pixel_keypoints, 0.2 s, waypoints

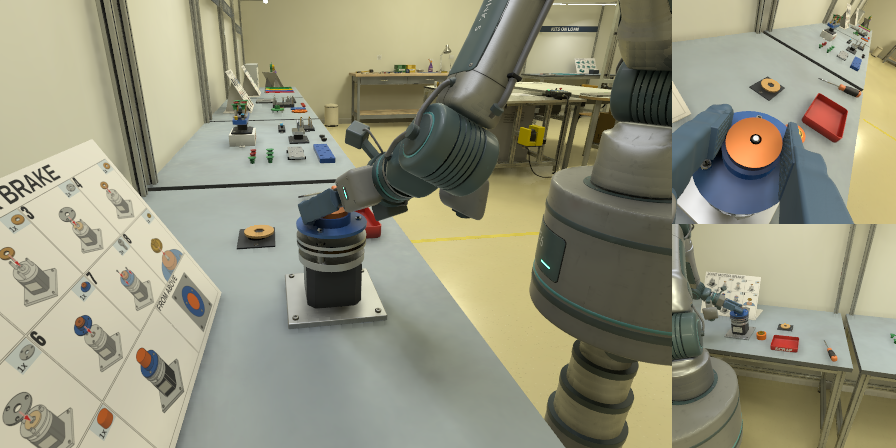R 11 -33 643, -42 17 89, 86 -26 45, 55. Base. Camera 376, 0 -92 -38

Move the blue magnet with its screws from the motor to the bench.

R545436498488473501523459495 B500500500
